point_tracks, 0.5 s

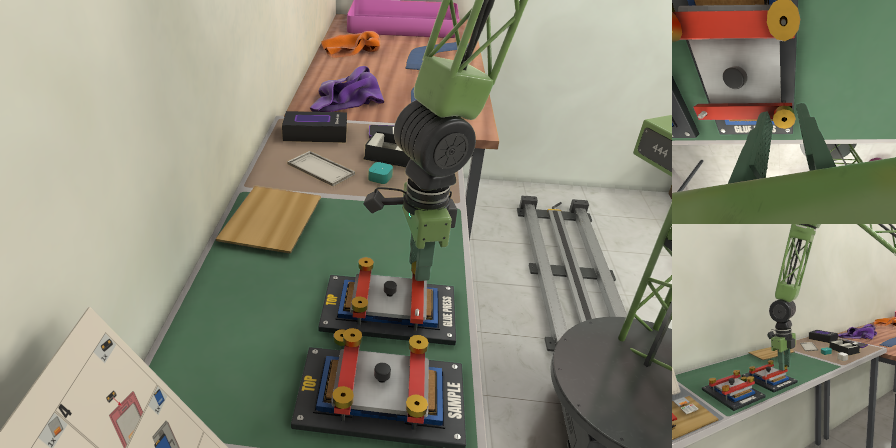R 136 77 948, 0 82 57, -11 -57 82, 32. Base. Camera 1470, 0 -82 -57
0: (424.8, 208.6, 0.880)
1: (421.8, 280.2, 0.927)
2: (414.6, 260.1, 0.969)
base: (0.000, 0.000, 0.000)

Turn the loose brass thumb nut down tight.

0: (424.8, 208.7, 0.880)
1: (420.9, 277.8, 0.932)
2: (415.5, 262.3, 0.965)
